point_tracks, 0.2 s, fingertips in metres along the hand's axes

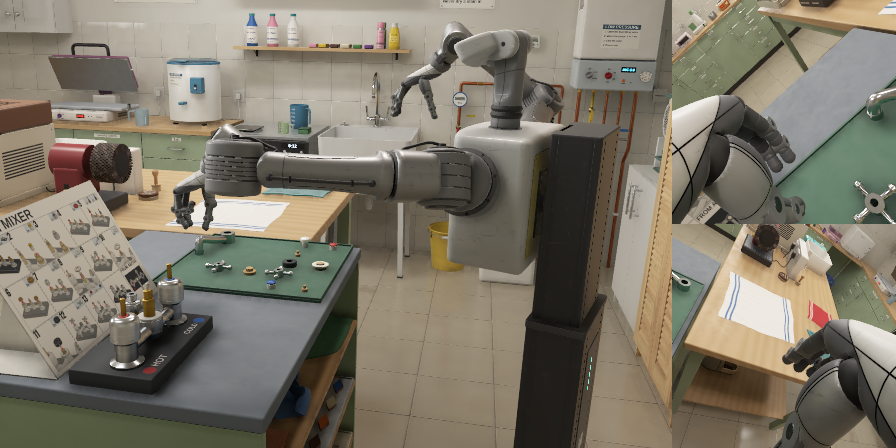R 228 -323 1906, -1 96 28, -85 -16 49, 104, tips 9 -10 133, 25 112 135, 7 113 135, -11 113 131. L -342 -2 1602, -1 96 28, 93 11 -35, 35, tips 14 -25 134, 25 -76 135, 7 -76 135, -11 -43 72. Base. Camera 1464, 2 -96 -28
0: (415.0, 70.3, 1.873)
1: (432.7, 114.1, 1.876)
2: (393.9, 110.9, 1.937)
3 thumb: (0.009, -0.010, 0.133)
4 index: (0.025, 0.112, 0.135)
5 middle: (0.007, 0.113, 0.135)
6 ring: (-0.011, 0.113, 0.131)
10: (193.2, 174.1, 1.569)
11: (205.2, 223.4, 1.593)
12: (186.2, 220.9, 1.612)
13 thumb: (0.014, -0.025, 0.134)
14 index: (0.025, -0.076, 0.135)
15 middle: (0.007, -0.076, 0.135)
16 ring: (-0.011, -0.043, 0.072)
base: (0.000, 0.000, 0.000)

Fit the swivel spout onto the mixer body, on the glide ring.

0: (415.1, 70.4, 1.873)
1: (432.7, 114.1, 1.876)
2: (394.0, 110.9, 1.937)
10: (198.4, 175.2, 1.621)
11: (209.5, 223.0, 1.645)
12: (191.4, 220.3, 1.665)
